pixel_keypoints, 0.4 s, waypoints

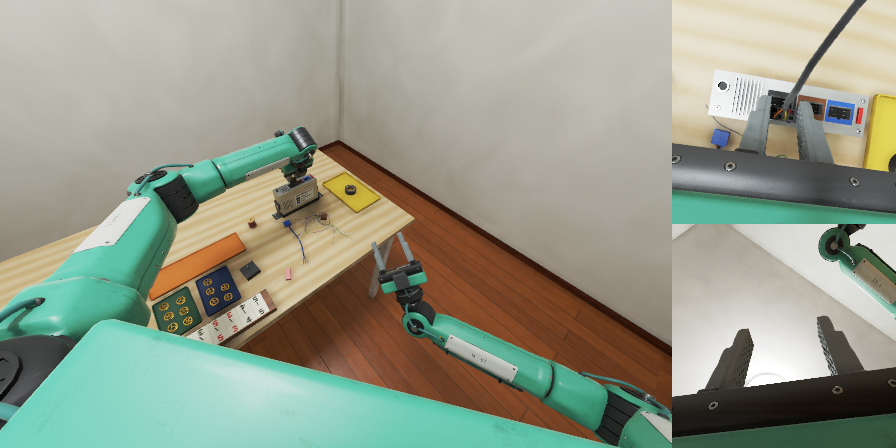R 134 47 581, -37 -93 6, -88 37 31, 60. L -166 -180 854, -31 28 91, 78 -46 42, 24. Camera 684, 0 -66 -75

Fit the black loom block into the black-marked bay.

R568590500 L459405516457428508452430520
